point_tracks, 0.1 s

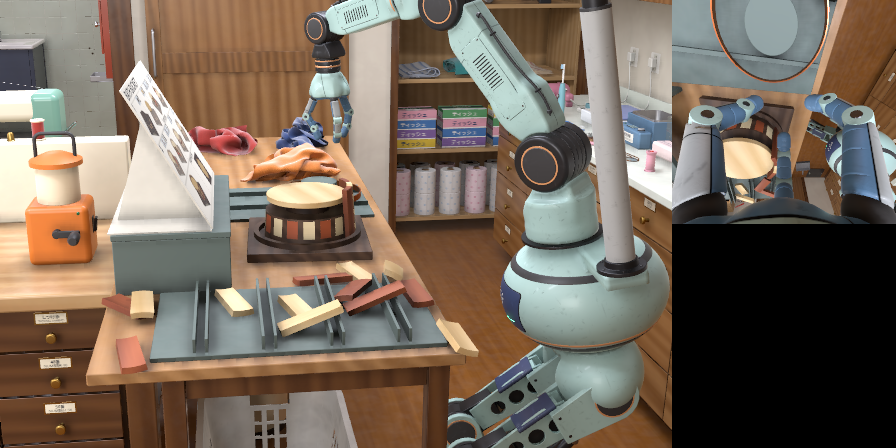R -8 -213 2135, 6 95 30, 96 2 -28, 54, tips 0 -35 146, 31 17 147, -30 17 146. Base. Camera 633, 0 -95 -30
0: (328.2, 82.9, 2.099)
1: (316.6, 133.3, 2.146)
2: (346.5, 133.2, 2.125)
3: (0.000, -0.035, 0.146)
4: (0.031, 0.017, 0.147)
5: (-0.030, 0.017, 0.146)
base: (0.000, 0.000, 0.000)

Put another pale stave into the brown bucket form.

0: (327.9, 75.1, 2.093)
1: (316.0, 125.9, 2.140)
2: (347.0, 125.5, 2.119)
4: (0.032, 0.018, 0.147)
5: (-0.031, 0.018, 0.146)
